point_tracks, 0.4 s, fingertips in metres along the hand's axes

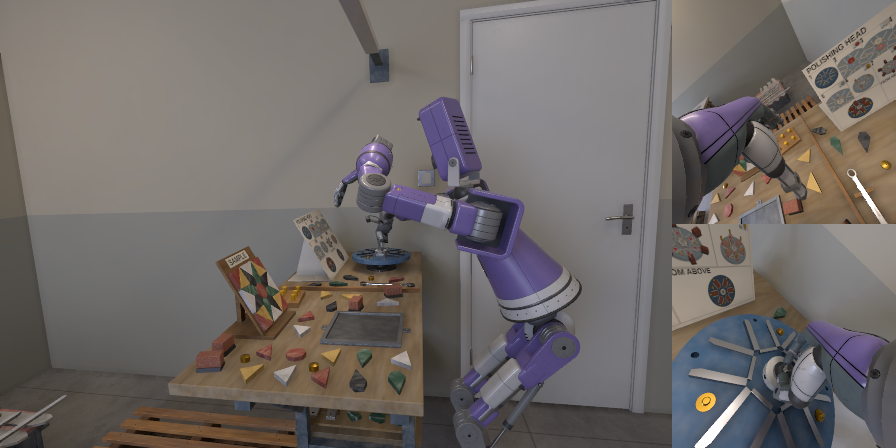R 209 118 1827, 5 99 15, -3 -15 99, 7, tips 17 31 106, 18 62 109, 7 45 63, -10 43 56. L 67 -78 1451, 5 99 15, 98 -2 -22, 96, tips 15 12 123, 21 -106 124, 4 -106 125, -13 -107 122. Base. Camera 480, -5 -99 -15
0: (379.2, 222.9, 1.810)
1: (380.4, 249.1, 1.814)
2: (379.6, 247.9, 1.841)
3 thumb: (0.017, 0.031, 0.106)
4 index: (0.018, 0.062, 0.109)
5 middle: (0.007, 0.045, 0.063)
6 ring: (-0.010, 0.043, 0.056)
10: (351.7, 169.0, 1.433)
11: (368.8, 201.4, 1.438)
12: (337.7, 202.3, 1.463)
13 thumb: (0.015, 0.012, 0.123)
14 index: (0.021, -0.106, 0.124)
15 middle: (0.004, -0.106, 0.125)
16 ring: (-0.013, -0.107, 0.122)
base: (0.000, 0.000, 0.000)

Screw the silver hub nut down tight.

0: (379.0, 222.9, 1.811)
1: (383.1, 248.8, 1.817)
2: (376.6, 248.1, 1.839)
3 thumb: (0.017, 0.026, 0.107)
4 index: (0.017, 0.067, 0.108)
5 middle: (0.007, 0.044, 0.070)
6 ring: (-0.010, 0.040, 0.063)
10: (352.0, 168.9, 1.433)
11: (369.0, 201.3, 1.438)
12: (337.9, 202.1, 1.463)
